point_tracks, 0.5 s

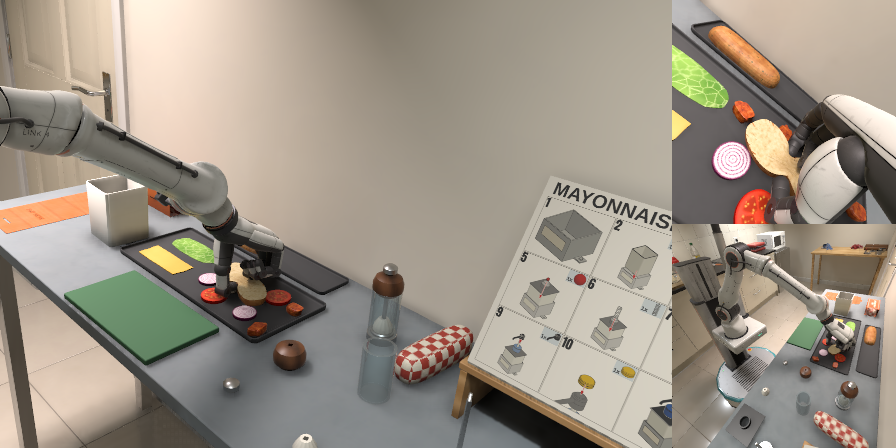R -189 133 1235, -8 91 40, 61 -27 75, 14, tips 24 41 155, 24 92 156, 9 62 105, -14 57 94, -30 55 85. Base. Camera 632, 8 -91 -40
0: (242.8, 234.9, 1.187)
1: (235.6, 291.5, 1.222)
2: (247.8, 285.5, 1.248)
3: (0.024, 0.041, 0.155)
4: (0.024, 0.092, 0.156)
5: (0.009, 0.062, 0.105)
6: (-0.014, 0.057, 0.094)
7: (-0.030, 0.055, 0.085)
base: (0.000, 0.000, 0.000)

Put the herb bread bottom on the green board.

0: (242.6, 235.9, 1.188)
1: (235.8, 292.2, 1.223)
2: (247.2, 286.6, 1.247)
3: (0.024, 0.042, 0.153)
4: (0.024, 0.091, 0.155)
5: (0.009, 0.061, 0.096)
6: (-0.014, 0.057, 0.086)
7: (-0.030, 0.057, 0.078)
